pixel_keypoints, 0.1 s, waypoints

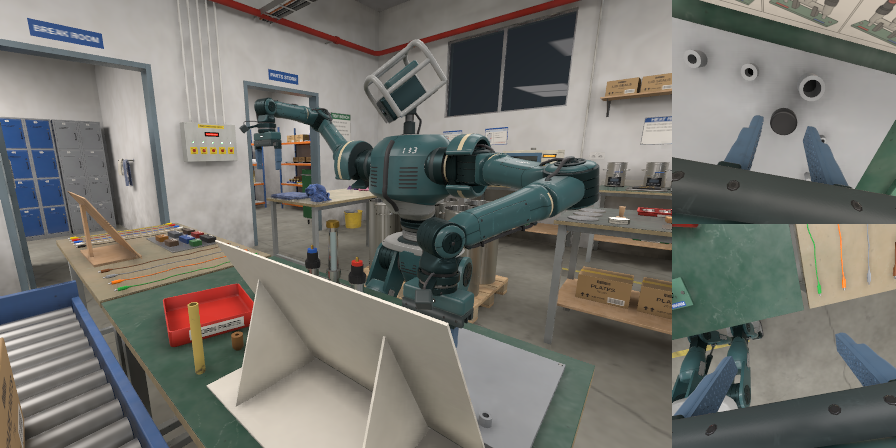R -250 -214 1199, 2 98 20, -72 -13 68, 110. L 176 227 580, 1 98 21, -72 -14 68, 46. Base. Camera 395, -2 -98 -20

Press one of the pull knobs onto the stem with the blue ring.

R430363500 L600597500580679502614701502 B500500500
